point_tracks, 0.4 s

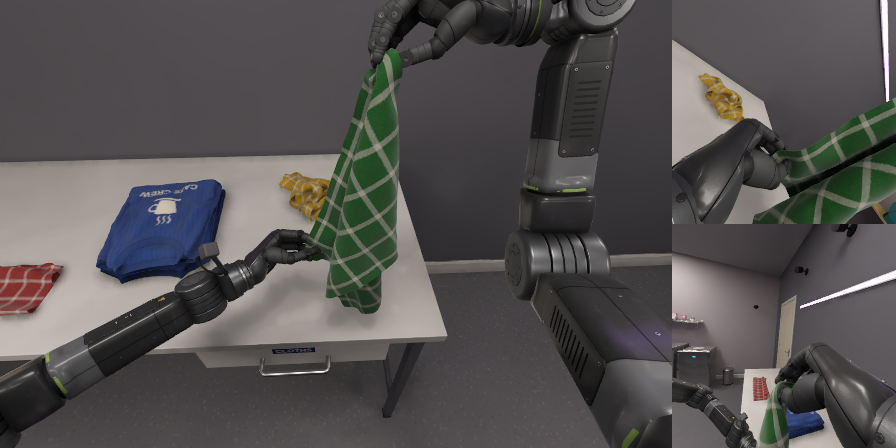R 56 -184 348, -73 66 19, -68 -72 -11, 0, tips 14 44 122, 21 55 125, 4 55 124, -13 51 122, -28 53 109. L -41 49 617, 100 4 8, 3 70 -71, 0, tips 14 -45 121, 21 -56 124, 4 -56 124, -12 -53 122, -27 -56 110. Base. Head -3 45. Camera 1485, 0 -71 -71
0: (471.4, -26.5, 0.325)
1: (390.7, 66.4, 0.349)
2: (379.0, 52.5, 0.347)
3: (0.014, 0.044, 0.122)
4: (0.021, 0.055, 0.125)
5: (0.004, 0.055, 0.124)
6: (-0.013, 0.051, 0.122)
7: (-0.028, 0.053, 0.109)
10: (253.2, 245.6, 0.606)
11: (314.3, 251.6, 0.609)
12: (314.5, 244.0, 0.624)
13: (0.014, -0.045, 0.121)
14: (0.021, -0.056, 0.124)
15: (0.004, -0.056, 0.124)
16: (-0.012, -0.053, 0.122)
17: (-0.027, -0.056, 0.110)
base: (0.000, 0.000, 0.000)
head: (-0.051, 0.780)

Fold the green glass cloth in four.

0: (479.1, -21.2, 0.337)
1: (400.3, 70.6, 0.367)
2: (389.1, 57.4, 0.364)
3: (0.016, 0.054, 0.118)
4: (0.020, 0.047, 0.122)
5: (0.004, 0.053, 0.123)
10: (237.9, 250.9, 0.586)
11: (301.2, 246.1, 0.611)
12: (299.3, 239.0, 0.625)
13: (0.016, -0.054, 0.118)
14: (0.020, -0.049, 0.122)
15: (0.004, -0.055, 0.124)
16: (-0.012, -0.054, 0.122)
